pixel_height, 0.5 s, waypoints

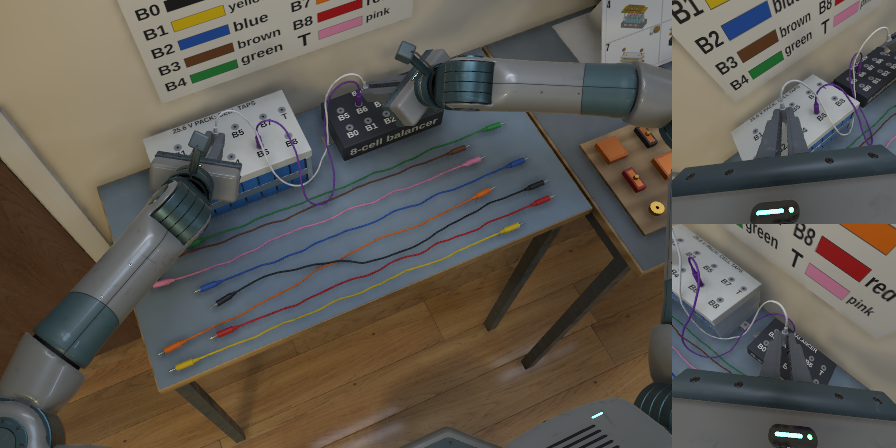R 42 934 734, -52 69 50, 60 -13 79, 9. L -231 910 615, 1 55 83, 98 14 -11, 9. Base. Camera 1101, -2 89 45, 100 3 0

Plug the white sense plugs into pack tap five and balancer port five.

R344091119507517531491 L229113166528483483491 B500500500
